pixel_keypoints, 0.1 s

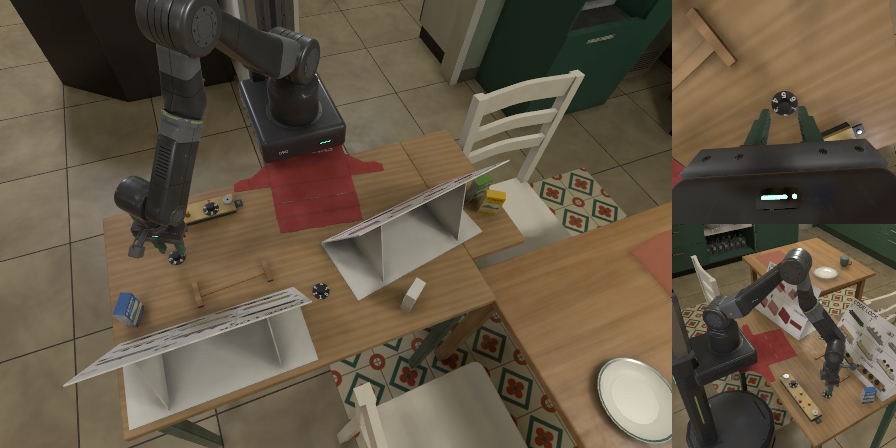R -416 64 1032, -4 53 85, -100 -10 1, 38. Base. Camera 1770, 4 -54 -84

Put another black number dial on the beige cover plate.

R323504514
